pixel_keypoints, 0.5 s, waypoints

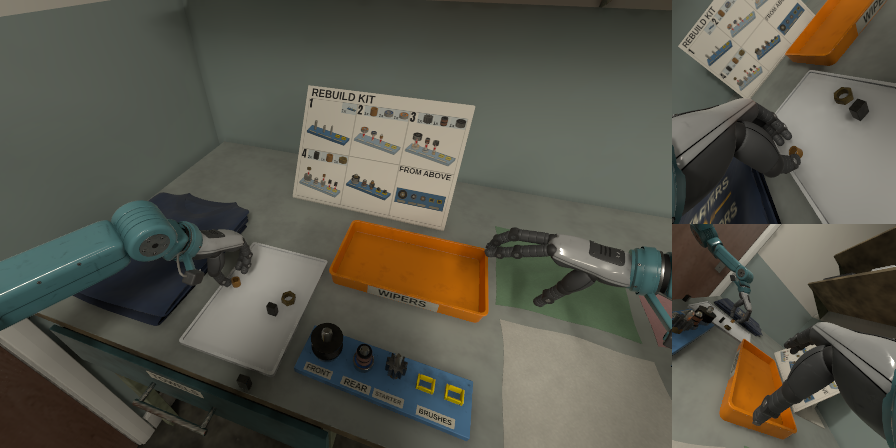R 295 84 520, -49 41 77, -69 -72 -5, 96, tips 15 -12 123, 21 106 124, 4 106 125. L -207 103 650, 0 75 66, -53 56 -63, 26, tips 16 -27 123, 21 -68 125, 4 -69 125. Base. Head 20 41. Camera 545, 0 -75 -66

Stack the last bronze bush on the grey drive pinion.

R762536500702612500655536500t500500500i500500500 L387520520393592522407573515t499501501i500500501m500500501 B500500500 E501500
